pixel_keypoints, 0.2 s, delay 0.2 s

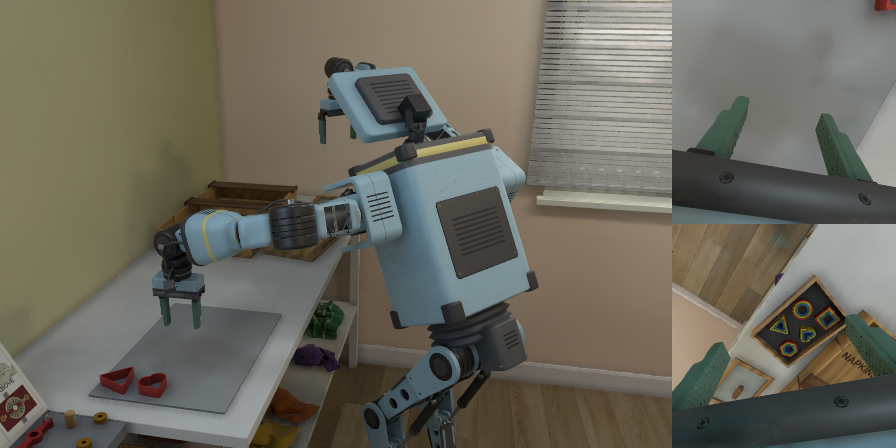R 8 -271 1981, -1 94 35, -79 21 -58, 110. L -367 233 1507, 0 94 34, -98 -7 18, 64. Base. Camera 841, 1 -94 -35

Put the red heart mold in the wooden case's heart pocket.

L319607438307676439342681440
